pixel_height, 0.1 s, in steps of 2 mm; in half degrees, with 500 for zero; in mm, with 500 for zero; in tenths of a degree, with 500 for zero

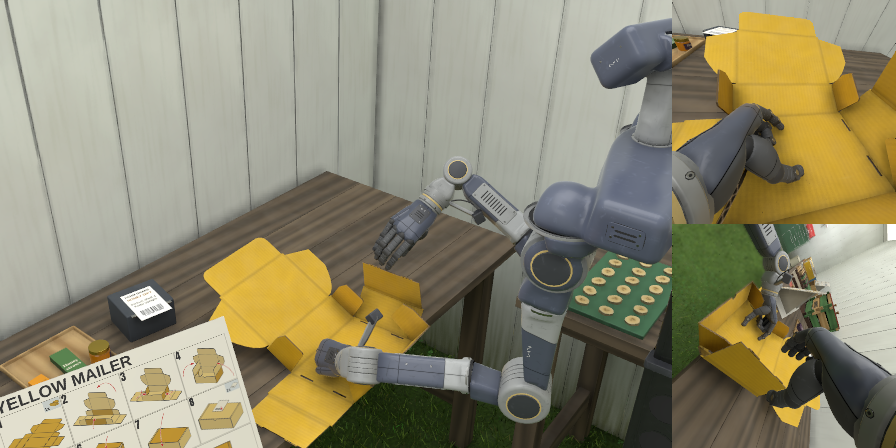R 141 916 1442, -42 90 12, -54 -14 -83, 67, tips 15 6 124, 21 87 125, 4 88 125, -12 89 122, -27 88 110. L 26 1089 1297, 30 74 61, 89 2 -46, 45, tips 19 -6 124, 15 -88 125, 6 -44 75, -10 -40 66, -22 -39 60. Base. Camera 1904, 0 50 87, 100 0 0

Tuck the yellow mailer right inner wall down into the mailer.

R390260495491524495490t500505500i500495500m500495500r500497500l500498500 L345363399498499498505t494500500i493489499m500500500l500500500 B500500500
